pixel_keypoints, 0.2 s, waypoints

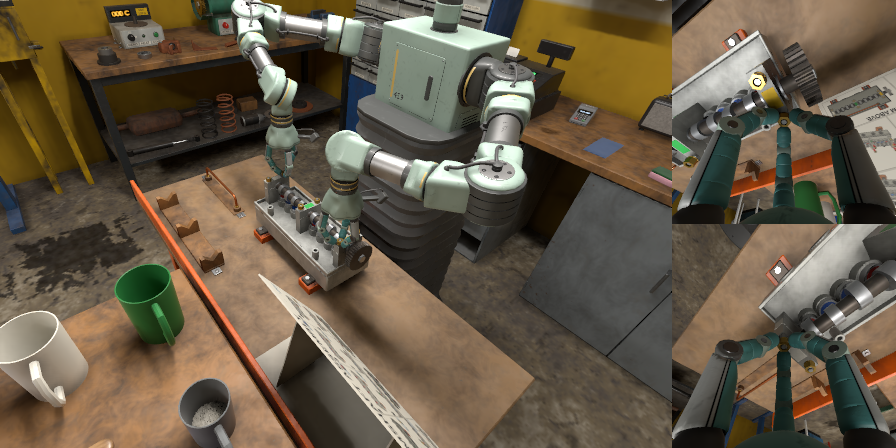R -154 -160 1098, -5 76 65, -56 52 -65, 15, tips 0 -15 147, 13 7 147, -14 8 147. L 10 35 883, -5 76 65, 65 52 -55, 15, tips 0 16 146, 13 -8 147, -13 -8 146. Base. Camera 780, 5 -76 -65

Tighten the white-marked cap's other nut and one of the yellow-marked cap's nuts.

R446364500449417496446421504t500505500i495497500m505498500 L506461501506523505500517496t500496500i496502500m504502500 B500500500
